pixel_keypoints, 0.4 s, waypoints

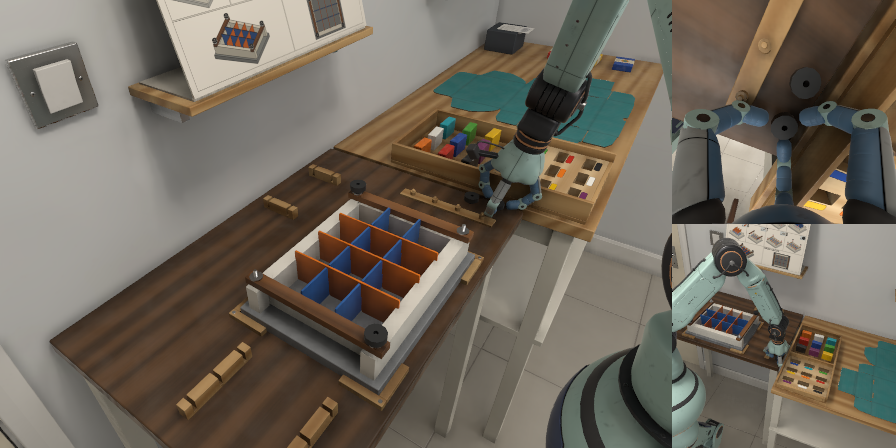R 322 -37 933, -16 70 70, 58 -51 64, 38, tips 0 -27 132, 24 14 132, -23 14 132. Base. Camera 554, -2 -79 -61

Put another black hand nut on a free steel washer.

R682402501652483504661464500t500505500i496498500m504498500 B499500500
